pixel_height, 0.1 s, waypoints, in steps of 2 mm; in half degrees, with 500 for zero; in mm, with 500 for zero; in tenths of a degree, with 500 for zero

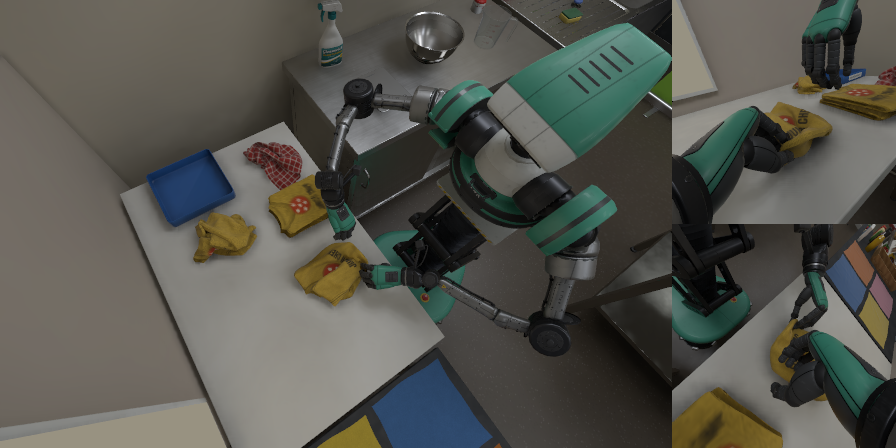R 58 971 468, -20 96 20, 64 28 -72, 34, tips 15 23 124, 21 71 125, 4 71 126, -13 71 121, -28 73 109. L 151 1054 348, -48 77 42, 87 40 27, 1, tips 14 -36 125, 22 -52 126, 1 -51 127, -12 -47 122, -28 -49 109. Base. Camera 1916, 5 90 43, 100 -5 0

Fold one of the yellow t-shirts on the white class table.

R337224471491515496501t500499500i500500500m500499499r500499500l500500500 L364266431500500500499t505464482i497520491m504513493l500500500 B499500500
